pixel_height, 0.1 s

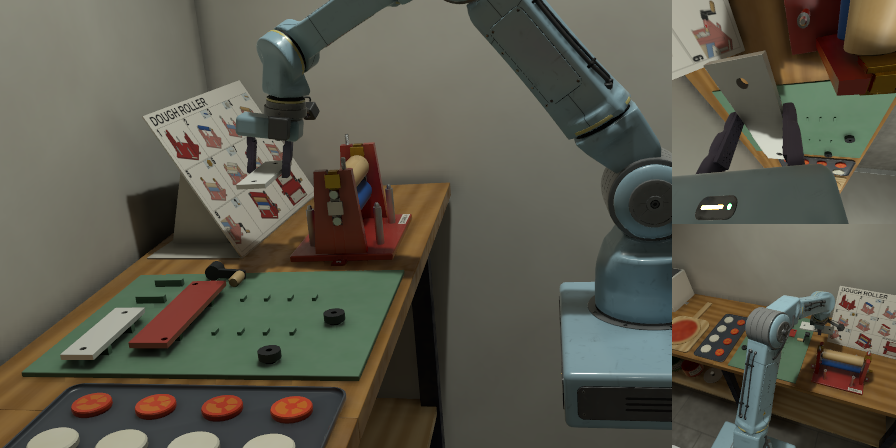R -121 302 1359, -17 98 4, 96 17 -21, 47. Base. Camera 469, -3 29 96, 99 11 0

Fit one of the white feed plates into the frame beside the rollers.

R309147192500500500492 B500500500
